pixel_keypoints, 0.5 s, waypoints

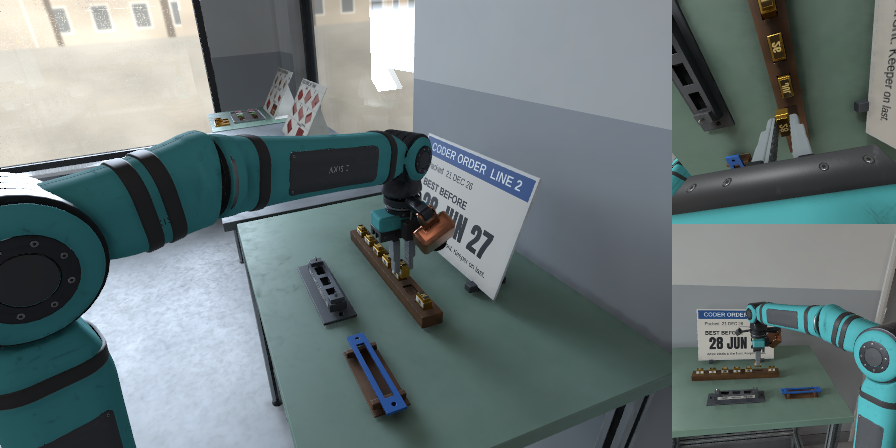R 132 80 796, 8 89 45, 95 -21 25, 17. Camera 524, -7 -89 -45

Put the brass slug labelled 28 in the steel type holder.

R490461582490538580499535574
